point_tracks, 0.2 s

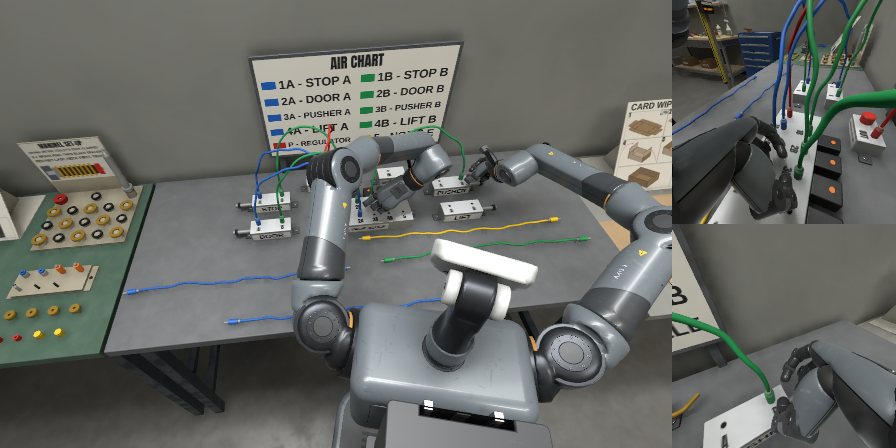R 423 -155 1136, -50 29 82, 62 -54 57, 10, tips 17 28 107, 26 65 109, 6 44 73, -13 40 65. L 119 -72 1080, -28 18 94, 72 -61 33, 11, tips 18 -27 108, 26 -65 109, 6 -45 72, -13 -41 64. Base. Camera 854, -3 -64 -77
0: (501.0, 158.0, 1.037)
1: (465.9, 176.6, 1.127)
2: (469.7, 172.3, 1.144)
3: (0.017, 0.028, 0.107)
4: (0.026, 0.065, 0.109)
5: (0.006, 0.044, 0.073)
6: (-0.013, 0.040, 0.065)
10: (391.3, 188.3, 0.967)
11: (377.6, 196.2, 1.085)
12: (370.7, 202.2, 1.075)
13: (0.018, -0.027, 0.108)
14: (0.026, -0.065, 0.109)
15: (0.006, -0.045, 0.072)
16: (-0.013, -0.041, 0.064)
base: (0.000, 0.000, 0.000)

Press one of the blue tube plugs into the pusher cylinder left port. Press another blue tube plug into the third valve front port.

0: (512.0, 155.9, 1.012)
1: (474.7, 174.9, 1.100)
2: (478.4, 170.7, 1.118)
4: (0.025, 0.065, 0.109)
5: (0.006, 0.044, 0.075)
6: (-0.013, 0.040, 0.066)
10: (397.0, 190.7, 0.936)
11: (381.8, 196.1, 1.055)
12: (374.7, 202.4, 1.045)
13: (0.017, -0.027, 0.108)
14: (0.025, -0.064, 0.109)
15: (0.006, -0.044, 0.075)
16: (-0.013, -0.041, 0.066)
